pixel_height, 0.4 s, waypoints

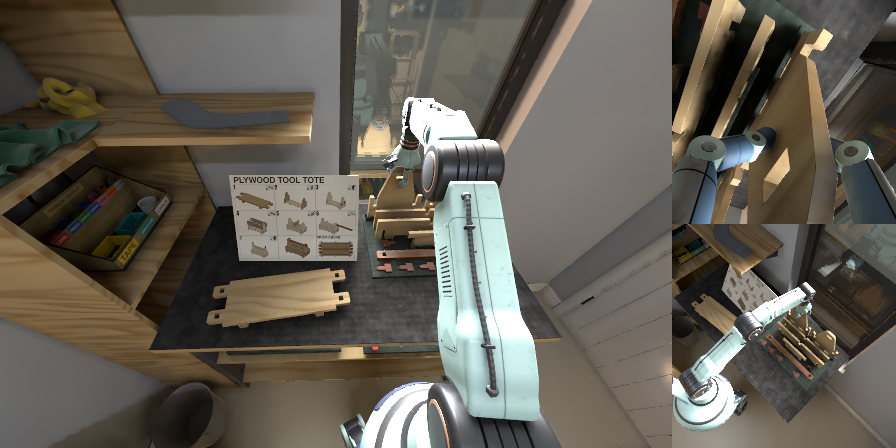R 230 503 702, 0 100 8, -4 -8 100, 6, tips 0 -16 146, 6 7 142, -6 7 142. Base. Camera 696, 0 72 70, 100 0 0

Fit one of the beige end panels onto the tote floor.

R400171235500500500508t500526485i479484482m521484482
